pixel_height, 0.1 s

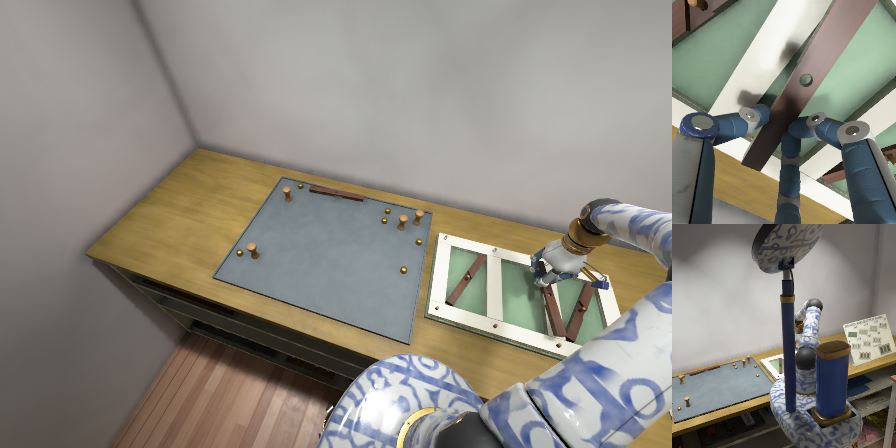R 566 695 371, 3 100 -5, -98 4 18, 14, tips 0 -21 145, 5 10 140, -5 10 140. Base. Camera 773, 0 78 63, 100 0 0

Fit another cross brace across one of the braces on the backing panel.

R562282075500485499503t500531481i477479476m522480477 B500500500
